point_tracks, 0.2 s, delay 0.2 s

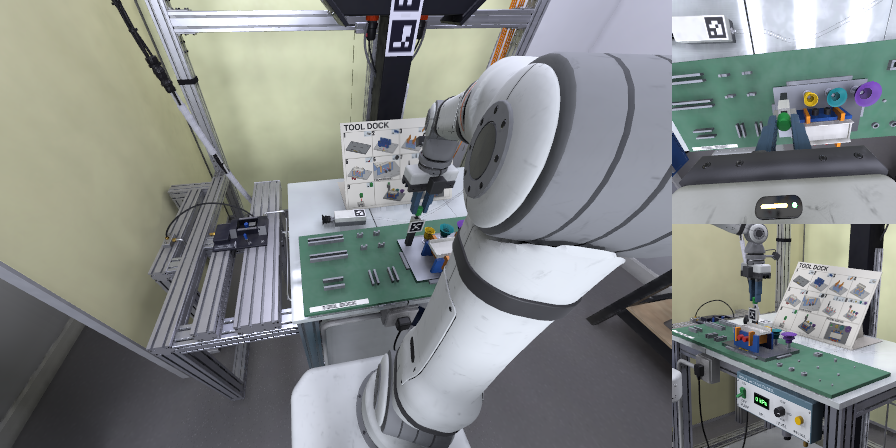R 220 -42 609, 1 72 69, 99 -12 11, 19. Camera 562, 0 -72 -70
0: (431.2, 166.7, 0.526)
1: (411.3, 208.0, 0.607)
2: (425.3, 206.4, 0.611)

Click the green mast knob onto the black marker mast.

0: (431.1, 168.4, 0.529)
1: (414.8, 208.9, 0.611)
2: (421.9, 208.0, 0.613)
